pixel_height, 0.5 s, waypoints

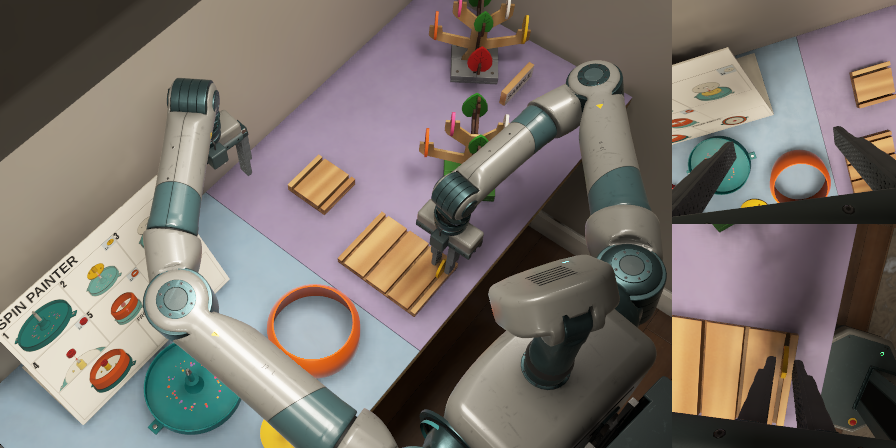R 184 1579 850, -1 100 0, 77 0 -64, 22. L -260 1329 880, 0 100 0, 75 0 67, 128. Camera 1636, -2 86 51, 100 3 0

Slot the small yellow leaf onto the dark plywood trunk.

R443259069500500500478 L216188306
